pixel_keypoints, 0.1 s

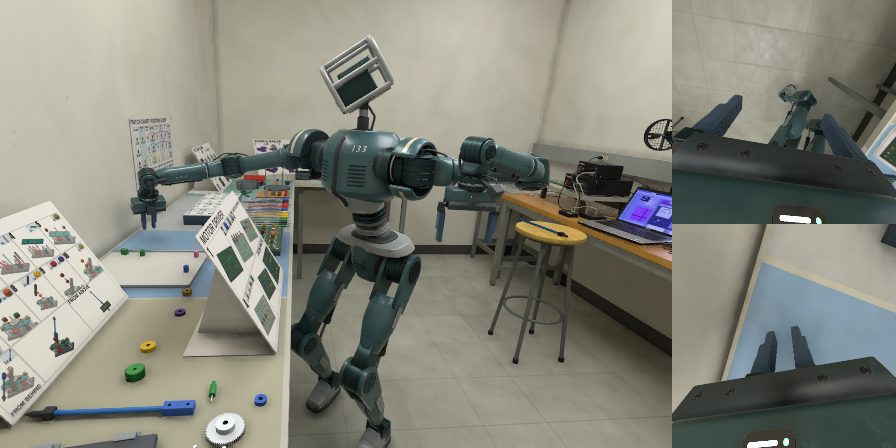R -724 5 1416, -25 81 53, 78 -15 61, 21. L 311 33 892, -5 95 29, -100 -5 -3, 110. Base. Camera 500, 5 -96 -29

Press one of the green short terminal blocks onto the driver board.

R313461500308502500319499500 L634446500 B461466563
